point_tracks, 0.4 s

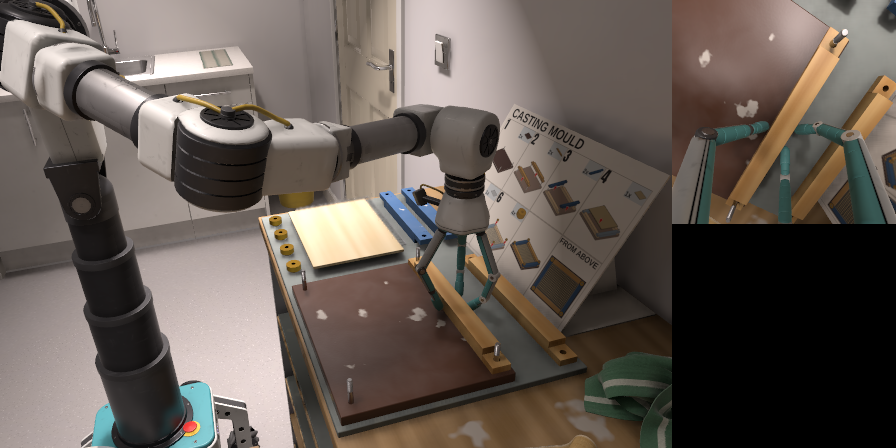R 206 128 938, 6 88 47, 96 -18 22, 40, tips 0 -33 199, 20 13 198, -18 13 198. Base. Camera 1459, -6 -88 -47
0: (460.2, 237.4, 0.881)
1: (440.3, 302.6, 0.931)
2: (472.7, 295.1, 0.945)
3: (0.000, -0.033, 0.199)
4: (0.020, 0.013, 0.198)
5: (-0.018, 0.013, 0.198)
base: (0.000, 0.000, 0.000)

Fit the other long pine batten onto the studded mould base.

0: (461.7, 231.4, 0.877)
1: (438.4, 298.0, 0.926)
2: (477.3, 289.1, 0.941)
3: (0.000, -0.034, 0.199)
4: (0.028, 0.017, 0.199)
5: (-0.027, 0.016, 0.199)
